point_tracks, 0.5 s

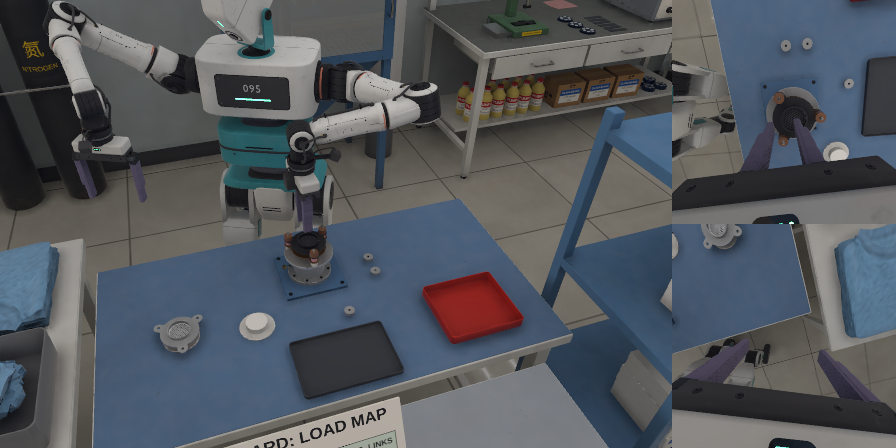R -575 -78 1423, 0 77 63, -99 -8 10, 128. L -82 -6 1423, 1 77 64, 36 59 -72, 37. Base. Camera 1068, 0 -77 -63
0: (104.1, 154.4, 1.347)
1: (143.4, 195.4, 1.416)
2: (89.8, 191.2, 1.430)
10: (301.8, 183.7, 1.346)
11: (307.4, 227.4, 1.402)
12: (300.6, 214.6, 1.443)
base: (0.000, 0.000, 0.000)

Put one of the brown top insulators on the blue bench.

0: (104.0, 154.5, 1.347)
1: (143.3, 195.4, 1.416)
2: (89.8, 191.3, 1.430)
10: (284.5, 198.0, 1.364)
11: (287.8, 241.0, 1.418)
12: (286.6, 227.3, 1.462)
